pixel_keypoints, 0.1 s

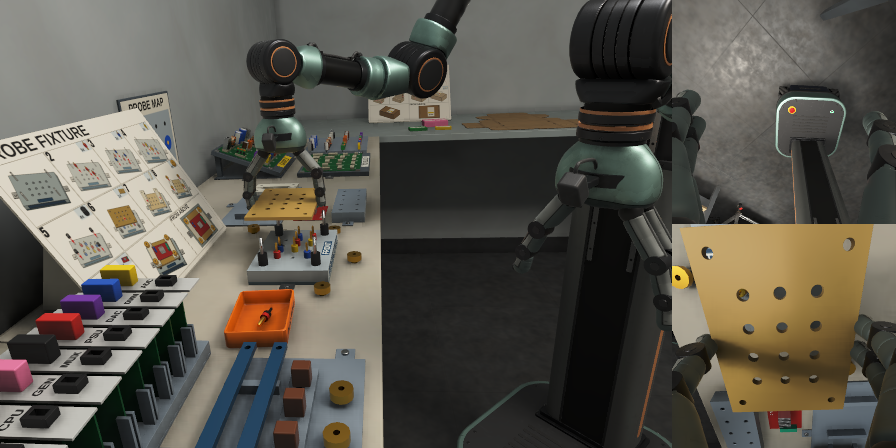R -91 -46 837, 5 94 35, -100 2 9, 108, tips 0 -64 146, 12 62 147, -12 62 147. L 260 61 474, 5 94 35, -61 -24 75, 126, tips 0 75 145, 12 -74 147, -12 -74 147. Base. Camera 348, -5 -94 -35

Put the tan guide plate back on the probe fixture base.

R448376458487478460423479460t500524502i500481502m500480501 L769418499686555499833628499 B500500500
